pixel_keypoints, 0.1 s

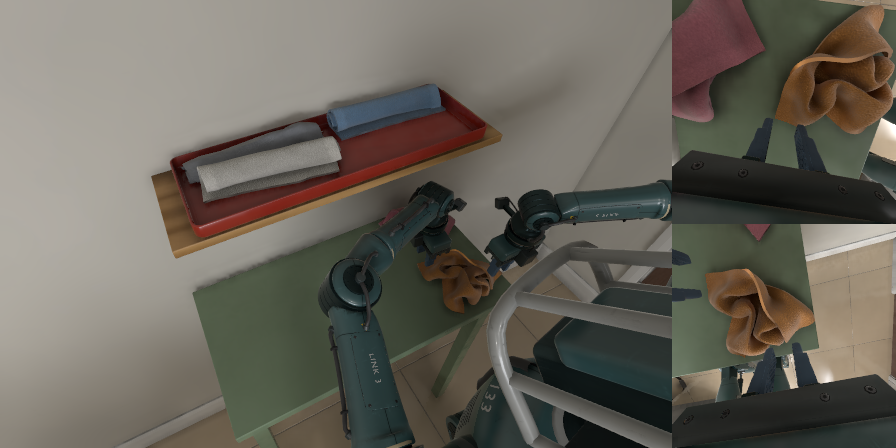R 372 100 900, -3 61 79, 89 -34 29, 24. L 220 76 967, 8 61 79, 34 73 -59, 32. Base. Camera 836, -1 -67 -75

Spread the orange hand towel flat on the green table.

R682524504654571507665562504 L593502509592557509584537505
